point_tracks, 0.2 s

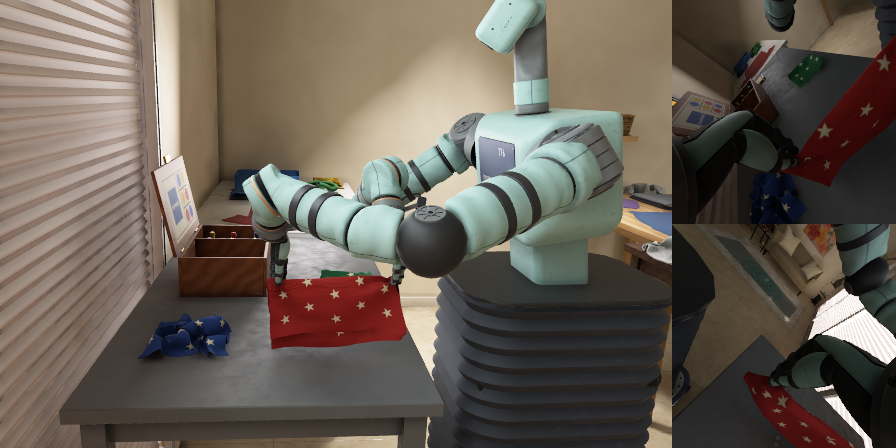R 113 102 999, -3 97 24, 8 24 -97, 0, tips 15 35 106, 18 41 105, 7 42 108. L -105 99 980, -3 97 23, 8 24 -97, 0, tips 12 -32 105, 20 -40 105, 3 -39 106. Base. Camera 478, 3 -97 -24
0: (398.8, 214.8, 0.971)
1: (394.3, 275.3, 1.009)
2: (396.3, 278.9, 0.989)
3: (0.015, 0.035, 0.106)
4: (0.018, 0.041, 0.105)
5: (0.007, 0.042, 0.108)
10: (278.6, 212.9, 0.952)
11: (277.9, 278.2, 0.970)
12: (278.2, 274.6, 0.990)
13: (0.012, -0.032, 0.105)
14: (0.020, -0.040, 0.105)
15: (0.003, -0.039, 0.106)
base: (0.000, 0.000, 0.000)

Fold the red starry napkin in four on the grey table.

0: (398.5, 214.8, 0.971)
1: (394.0, 275.2, 1.009)
2: (396.0, 278.8, 0.990)
3: (0.015, 0.059, 0.096)
4: (0.016, 0.027, 0.098)
5: (0.004, 0.031, 0.101)
10: (278.6, 213.1, 0.952)
11: (278.0, 278.4, 0.971)
12: (278.2, 274.8, 0.990)
13: (0.015, -0.053, 0.096)
14: (0.016, -0.029, 0.099)
15: (0.004, -0.032, 0.102)
